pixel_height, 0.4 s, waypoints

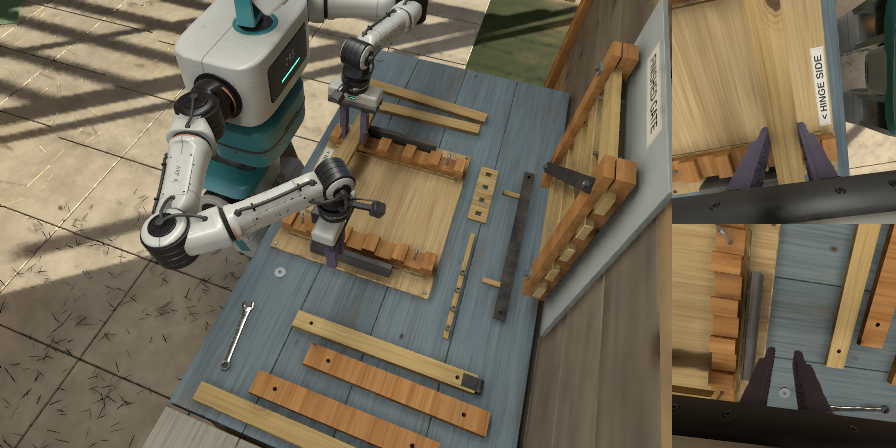R 0 894 557, 0 100 0, -37 0 -93, 26. L 51 899 941, 1 100 1, -92 0 39, 39. Base. Camera 1023, 0 81 58, 100 0 0

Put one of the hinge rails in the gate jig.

R334255129 L336143102498497501489 B500500500
